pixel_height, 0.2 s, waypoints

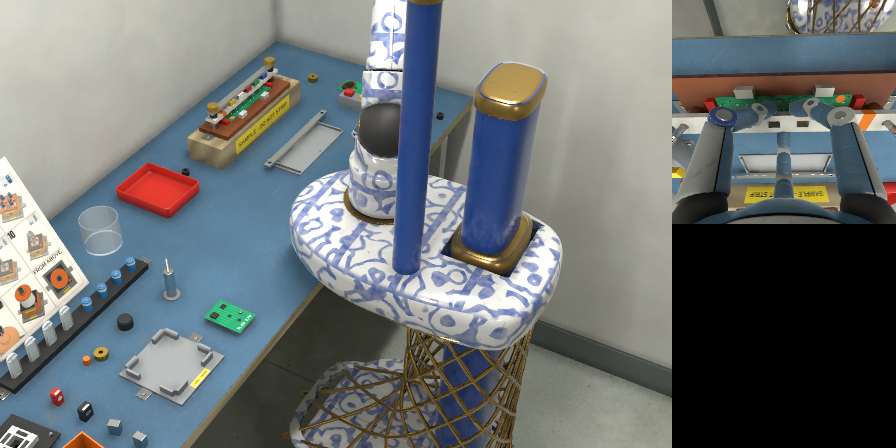R 95 1232 1713, -6 100 3, -87 -4 -49, 28, tips 0 -19 145, 16 7 144, -26 15 147. Base. Camera 1275, 0 64 77, 100 0 0

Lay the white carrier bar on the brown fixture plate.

R375155043500500500501t500498500i500500499m499500500 B500500500
